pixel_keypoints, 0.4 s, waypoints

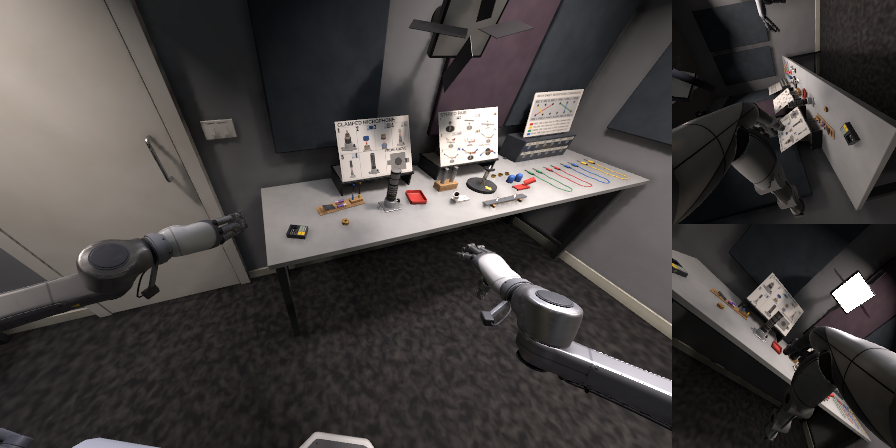R 381 143 637, 14 36 92, -14 -92 37, 104, tips 9 -10 133, 25 112 135, 6 113 135, -11 113 131. L -314 13 605, -10 -27 96, -98 20 -5, 104, tips 9 10 133, 25 -112 135, 6 -113 135, -11 -113 131. Base. Camera 707, 0 -76 -66

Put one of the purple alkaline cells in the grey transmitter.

R653562500t500500500i500500500m500500500r500500500 L348538582350570543383521589t500500500m500500500 B500500500
